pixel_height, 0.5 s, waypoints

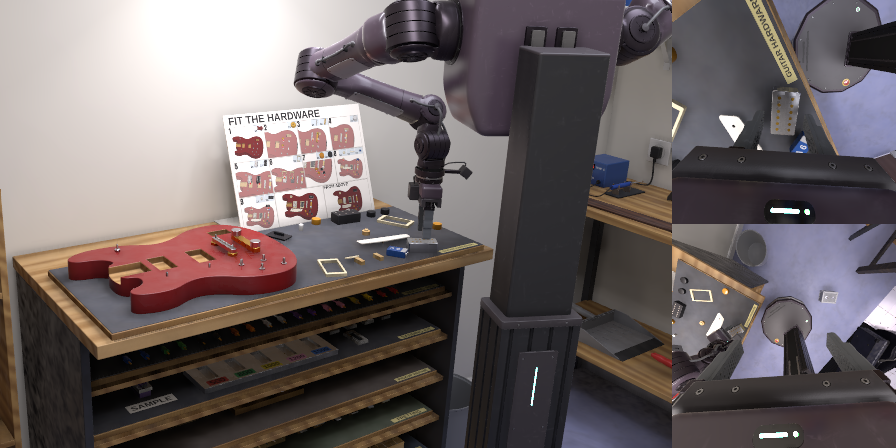R 510 275 1915, -1 100 0, 94 1 -33, 110. L 242 647 1873, 0 100 0, 7 0 -100, 51. Base. Camera 714, 2 32 95, 100 -5 0

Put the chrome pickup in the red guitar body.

R552075438500500500500 L421238045500500499500
